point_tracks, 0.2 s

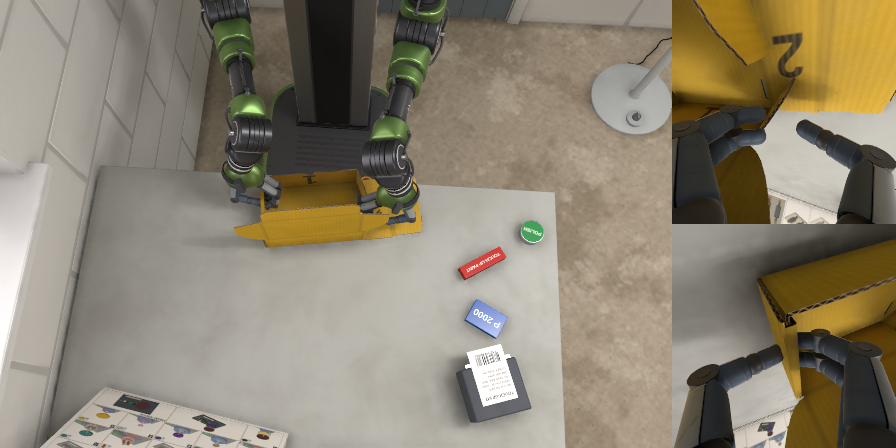R -170 -44 1480, 32 59 74, 95 -13 -30, 4, tips 0 -8 126, 12 11 129, -12 14 131. L 100 -6 1452, -29 49 82, 95 22 20, 29, tips 0 21 130, 12 -26 131, -12 -25 127. Base. Camera 1435, -1 -31 -95
0: (241.2, 171.4, 1.391)
1: (258.4, 205.1, 1.484)
2: (267.6, 203.7, 1.477)
3: (0.000, -0.008, 0.126)
4: (0.012, 0.011, 0.129)
5: (-0.012, 0.014, 0.131)
10: (397.3, 192.8, 1.353)
11: (388.2, 222.8, 1.457)
12: (368.2, 218.1, 1.447)
13: (0.000, 0.021, 0.130)
14: (0.012, -0.026, 0.131)
15: (-0.012, -0.025, 0.127)
base: (0.000, 0.000, 0.000)

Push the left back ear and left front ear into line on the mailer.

0: (241.2, 172.0, 1.397)
1: (259.3, 205.1, 1.490)
2: (266.9, 204.0, 1.484)
3: (0.000, 0.005, 0.117)
4: (0.012, -0.002, 0.121)
5: (-0.012, -0.003, 0.122)
10: (387.2, 196.6, 1.387)
11: (379.7, 225.5, 1.491)
12: (359.7, 220.9, 1.481)
14: (0.012, -0.028, 0.130)
15: (-0.012, -0.023, 0.131)
